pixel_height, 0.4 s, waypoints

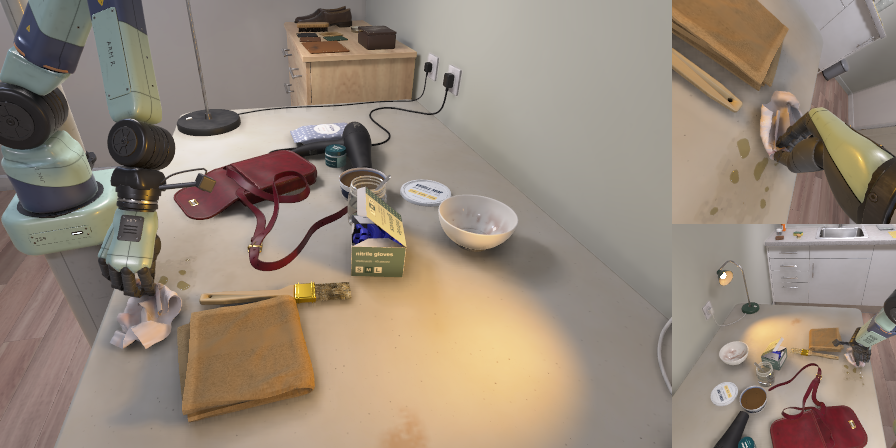R -322 476 519, -17 98 12, 4 13 -99, 0, tips 15 40 125, 22 52 126, 4 51 125, -13 47 121, -27 49 109. Camera 497, 0 56 83, 100 0 0

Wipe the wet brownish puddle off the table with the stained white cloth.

R135280022500500500500t502520492i498487495m500496498r500500500l500500500
